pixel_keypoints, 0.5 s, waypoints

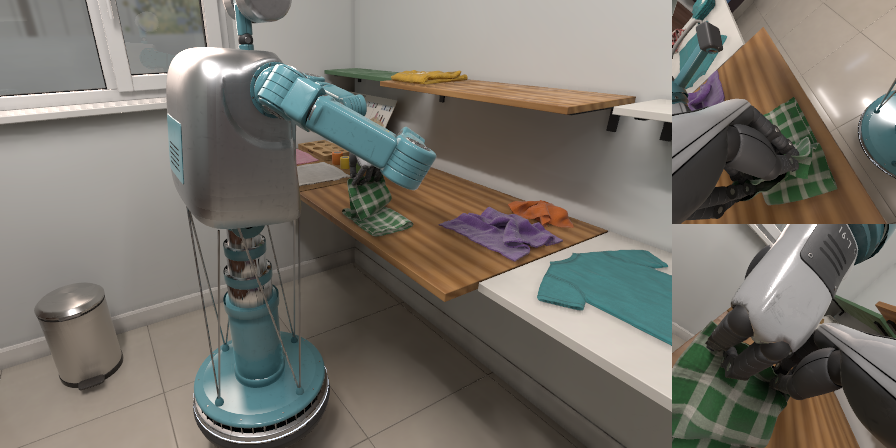R 129 -149 1346, -10 72 69, -32 -68 66, 0, tips 16 43 124, 22 52 126, 4 45 124. L 61 -131 1305, -20 75 64, -61 -60 52, 0, tips 13 -38 125, 21 -47 125, 3 -48 126. Base. Camera 1328, -2 -91 -41

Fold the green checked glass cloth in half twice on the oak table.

R541382511533424522531417520t504536479i495472485m502489493 L525385515509424521513430523t507461479i497524487m503515492
